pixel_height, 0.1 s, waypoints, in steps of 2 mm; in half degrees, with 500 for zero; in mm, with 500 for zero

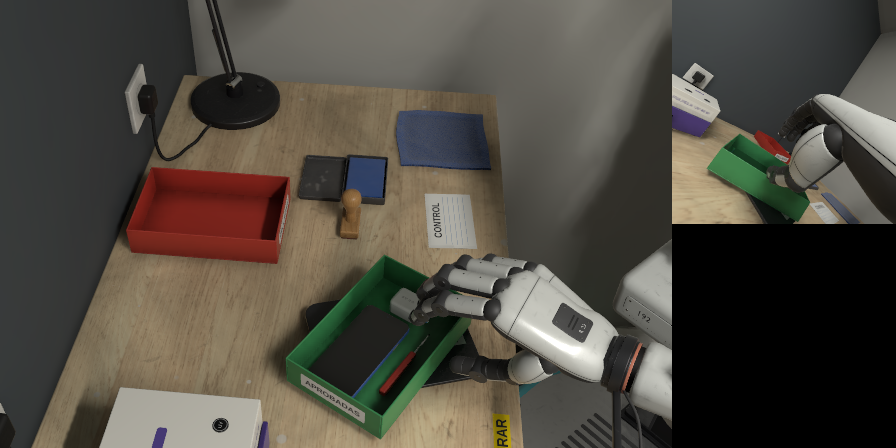R 140 782 613, -64 66 40, -57 -75 33, 64, tips 21 23 176, 29 108 178, 6 109 178, -17 108 173, -39 111 155. Camera 1797, 1 69 72, 100 -1 0

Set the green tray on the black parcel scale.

R456332517500500500501t500501500i500501500m500501500r500502500l500502500
